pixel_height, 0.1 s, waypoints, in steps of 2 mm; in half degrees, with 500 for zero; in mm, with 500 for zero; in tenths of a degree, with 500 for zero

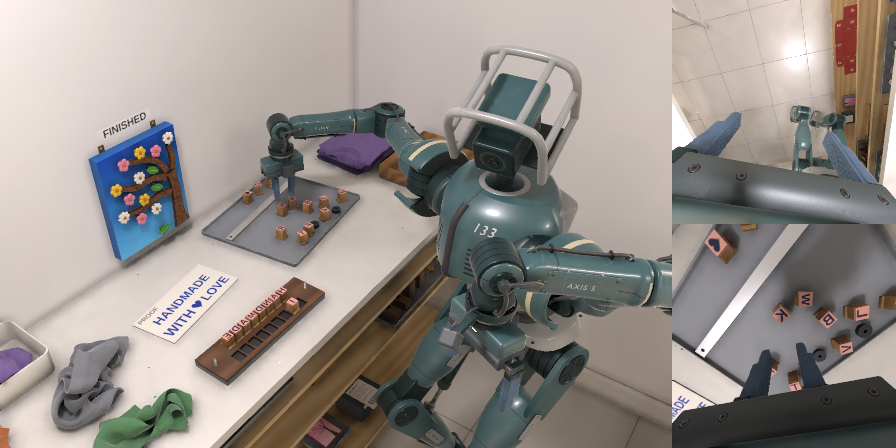R -162 1025 1561, 0 100 -1, 88 0 48, 33. L 202 762 664, 0 100 0, -48 0 88, 110. Base. Camera 1927, -1 59 81, 100 1 0

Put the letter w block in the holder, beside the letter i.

R286189446501513500500 L478373583 B500500500
